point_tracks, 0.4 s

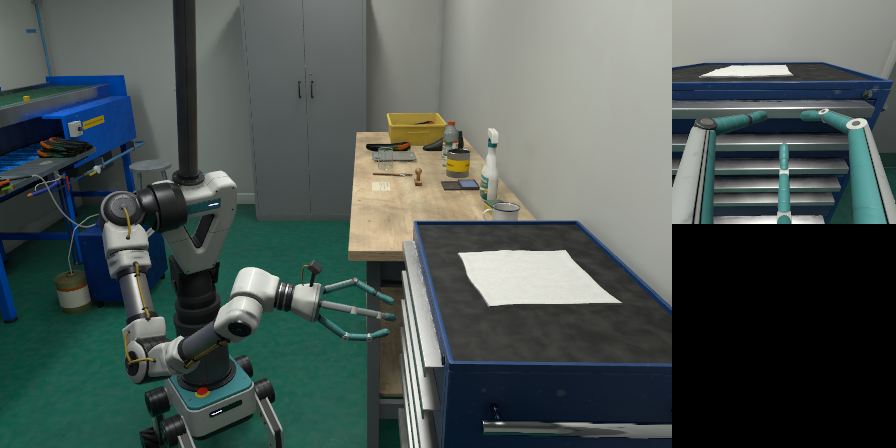R 108 195 1107, 98 19 2, -14 77 -63, 59, tips 0 -36 200, 31 18 200, -31 18 200. Base. Camera 646, -2 -94 -35
0: (330.5, 304.9, 1.105)
1: (388.0, 299.8, 1.132)
2: (385.0, 332.6, 1.083)
3: (0.000, -0.036, 0.200)
4: (0.031, 0.018, 0.200)
5: (-0.031, 0.018, 0.200)
base: (0.000, 0.000, 0.000)

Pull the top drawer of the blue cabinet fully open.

0: (348.9, 303.0, 1.105)
1: (405.9, 297.8, 1.132)
2: (403.8, 330.7, 1.083)
4: (0.032, 0.019, 0.200)
